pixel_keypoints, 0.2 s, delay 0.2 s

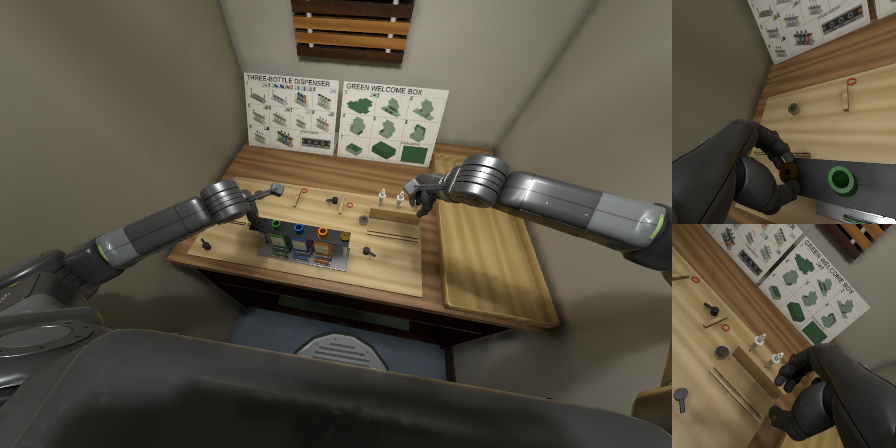R 217 -44 593, 0 57 82, -6 -82 57, 24, tips 14 28 124, 24 66 125, 6 67 125, -10 41 66, -22 39 59. L -239 -15 654, 1 57 82, 39 75 -53, 20, tips 16 -29 124, 24 -64 125, 7 -65 125, -10 -43 56, -22 -41 51. Base. Camera 690, 0 -57 -82

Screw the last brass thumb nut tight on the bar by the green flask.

R596423499584485495578462503t500500500i501500500m500501500r500500500l500500499 L404450504419497510417487497t501490497i499504499m500505498r500500500l500500500 B500500500
